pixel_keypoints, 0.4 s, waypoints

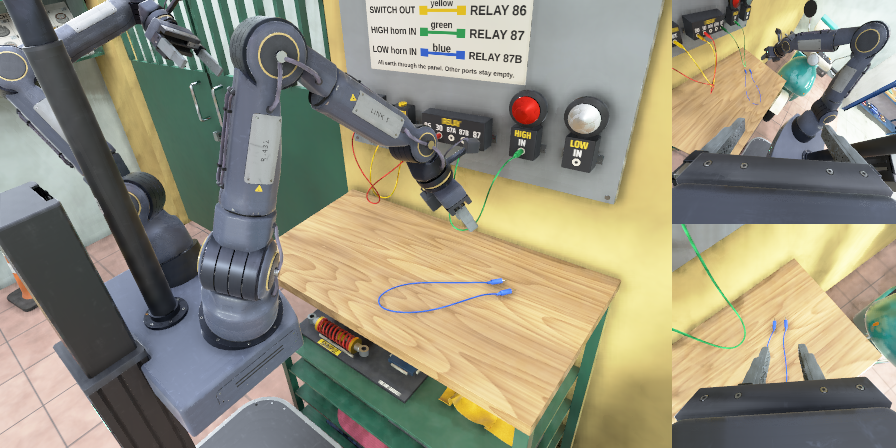R 270 -11 945, 58 61 53, 23 50 -83, 40. L -302 -351 1005, 68 71 -18, -40 15 -90, 110. Base. Camera 783, -13 -83 -54

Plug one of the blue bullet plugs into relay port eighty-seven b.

R641529501661568495673596494 L331212500 B500500500
